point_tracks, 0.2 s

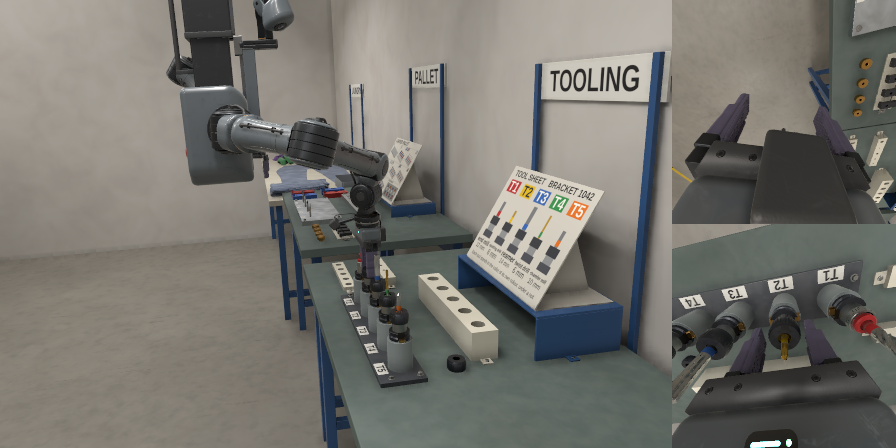R 91 123 1459, 6 97 24, -16 -23 96, 55. L -339 -203 2242, 5 97 25, 97 1 -26, 94. Base. Camera 1446, -5 -97 -25
0: (366.5, 225.4, 1.430)
1: (371.5, 272.5, 1.423)
2: (365.4, 263.9, 1.495)
10: (251.1, 145.5, 2.212)
11: (266.6, 174.1, 2.228)
12: (241.2, 174.4, 2.257)
base: (0.000, 0.000, 0.000)

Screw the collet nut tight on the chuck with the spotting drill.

0: (366.8, 225.1, 1.430)
1: (371.6, 272.2, 1.424)
2: (365.6, 263.5, 1.495)
10: (251.2, 145.4, 2.212)
11: (266.6, 174.1, 2.228)
12: (241.3, 174.4, 2.257)
